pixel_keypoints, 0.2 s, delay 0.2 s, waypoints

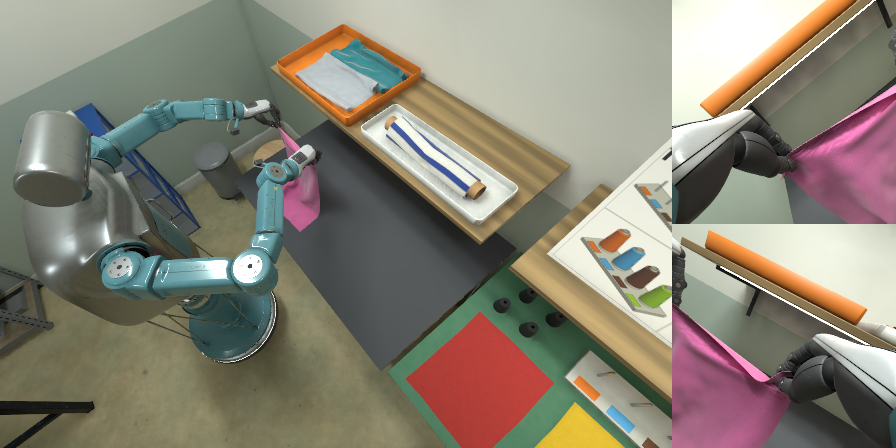R -85 -210 1065, 19 3 98, 66 -74 -11, 0, tips 14 51 120, 22 53 124, 4 58 126. L -217 -368 1161, 49 33 81, -71 68 15, 0, tips 14 -41 125, 22 -50 126, 4 -46 124. Base. Camera 1073, -13 -49 -86

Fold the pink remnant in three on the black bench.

R469398519476411518480405517t505519489i497482491m501489494 L423322520444355516447350517t505464481i496524488m501508496 B500500500
